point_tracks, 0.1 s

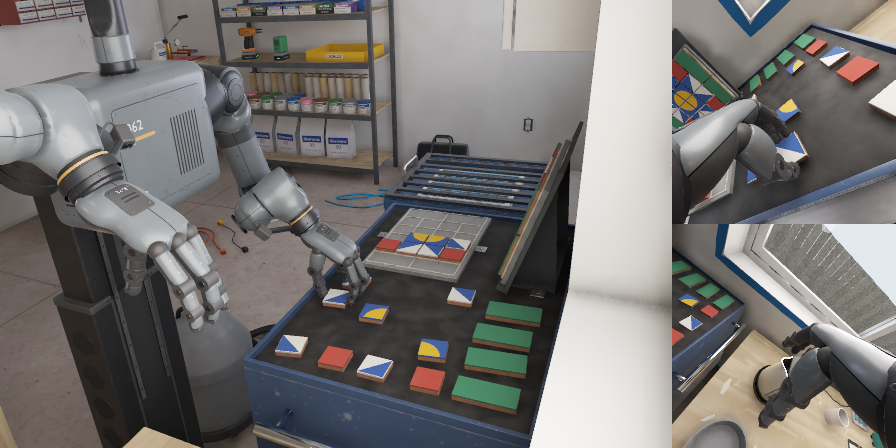R -180 78 637, 7 90 42, 89 13 -43, 96, tips 17 -13 122, 29 106 123, 6 107 125, -18 107 121. L 5 129 1087, 9 90 42, -93 -8 36, 40, tips 17 -16 124, 26 -73 125, 6 -72 125, -13 -40 63. Base. Camera 597, -7 -90 -42
0: (150.0, 192.6, 0.587)
1: (133.0, 283.9, 0.662)
2: (214.3, 303.5, 0.612)
3: (0.017, -0.013, 0.122)
4: (0.029, 0.106, 0.123)
5: (0.006, 0.107, 0.125)
6: (-0.018, 0.107, 0.121)
10: (331.7, 234.6, 1.037)
11: (322.9, 289.8, 1.098)
12: (352.5, 293.5, 1.077)
13: (0.017, -0.016, 0.124)
14: (0.026, -0.073, 0.125)
15: (0.006, -0.072, 0.125)
16: (-0.013, -0.040, 0.063)
base: (0.000, 0.000, 0.000)

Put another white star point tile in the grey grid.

0: (149.9, 192.7, 0.587)
1: (132.9, 284.0, 0.662)
2: (214.2, 303.6, 0.612)
10: (331.8, 224.9, 1.032)
11: (327.1, 281.4, 1.090)
12: (349.6, 283.9, 1.074)
13: (0.017, -0.026, 0.123)
14: (0.026, -0.067, 0.124)
15: (0.006, -0.068, 0.124)
16: (-0.013, -0.040, 0.060)
